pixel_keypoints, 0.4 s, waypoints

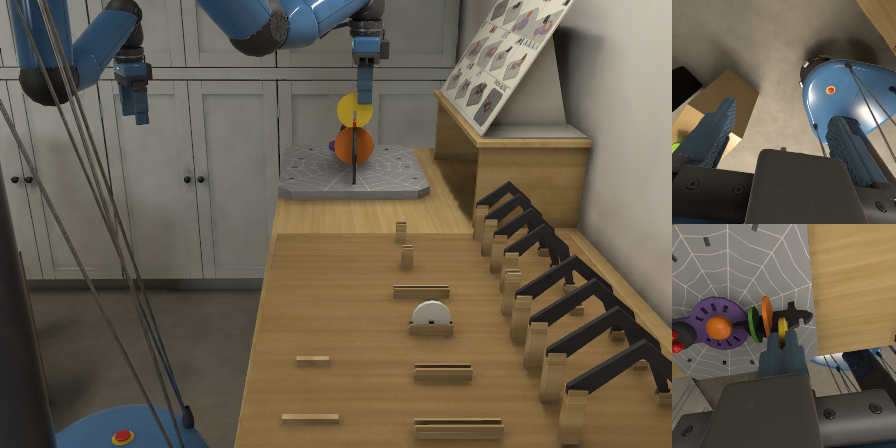R 58 -257 1320, 0 92 38, 2 38 -92, 5. L -466 -254 1506, -1 92 39, 55 33 -77, 94. Base. Camera 470, 1 -92 -38

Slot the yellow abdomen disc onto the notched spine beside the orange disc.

R529226503527315501528317505 L294257500 B500500500
